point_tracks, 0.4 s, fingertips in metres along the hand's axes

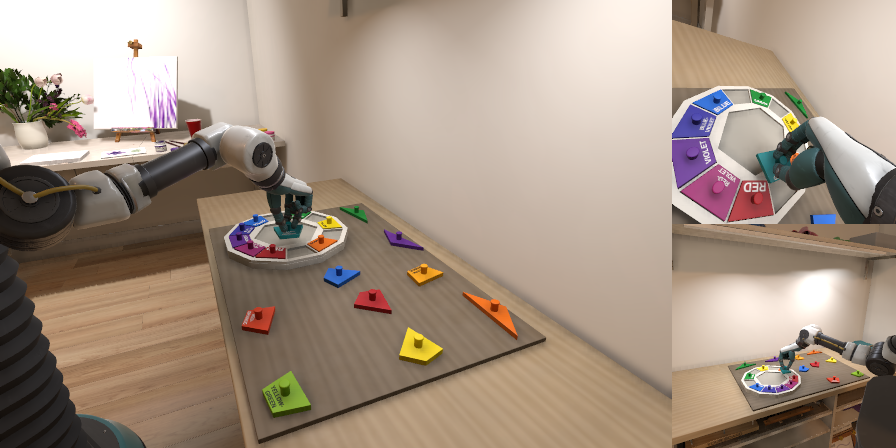R -105 -1 842, 1 88 47, 53 -40 75, 5, tips 15 35 124, 24 54 126, 7 58 125, -10 40 64, -22 39 58. Base. Camera 407, -3 -92 -39
0: (282.5, 170.5, 0.785)
1: (282.8, 225.2, 0.832)
2: (290.1, 220.4, 0.851)
3 thumb: (0.015, 0.035, 0.124)
4 index: (0.024, 0.054, 0.126)
5 middle: (0.007, 0.058, 0.125)
6 ring: (-0.010, 0.040, 0.064)
7 little: (-0.022, 0.039, 0.058)
base: (0.000, 0.000, 0.000)

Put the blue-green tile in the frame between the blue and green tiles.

0: (272.0, 157.3, 0.896)
1: (273.4, 205.3, 0.948)
2: (278.3, 201.6, 0.965)
3 thumb: (0.016, 0.037, 0.124)
4 index: (0.024, 0.053, 0.125)
5 middle: (0.007, 0.057, 0.125)
7 little: (-0.021, 0.039, 0.058)
